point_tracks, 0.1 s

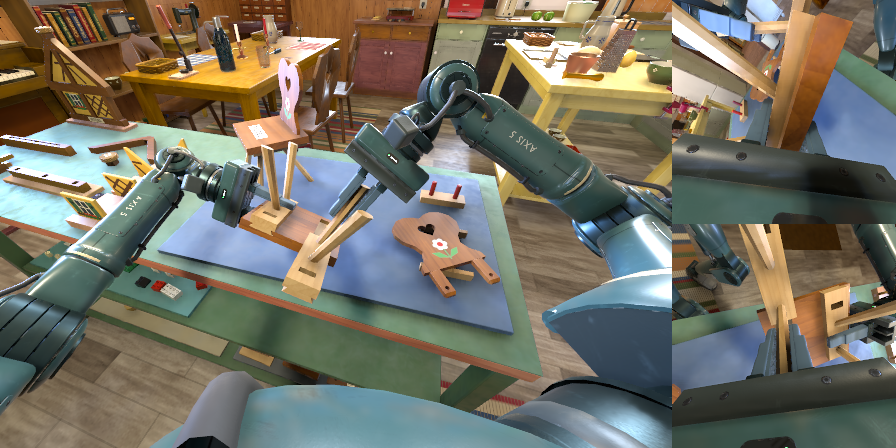R 10 -16 394, -62 72 32, -78 -62 -12, 15. L -93 -18 478, 92 39 4, -38 86 34, 29. Base. Head -20 43. Camera 415, 0 -73 -68
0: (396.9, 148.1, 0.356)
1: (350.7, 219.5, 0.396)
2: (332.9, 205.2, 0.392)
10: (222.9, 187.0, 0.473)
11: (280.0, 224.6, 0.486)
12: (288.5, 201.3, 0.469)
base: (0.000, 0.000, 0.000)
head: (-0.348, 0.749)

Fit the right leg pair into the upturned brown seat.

0: (396.0, 147.0, 0.368)
1: (347.6, 213.3, 0.407)
2: (337.6, 205.3, 0.405)
10: (222.8, 186.9, 0.472)
11: (282.2, 218.0, 0.481)
12: (285.9, 207.8, 0.473)
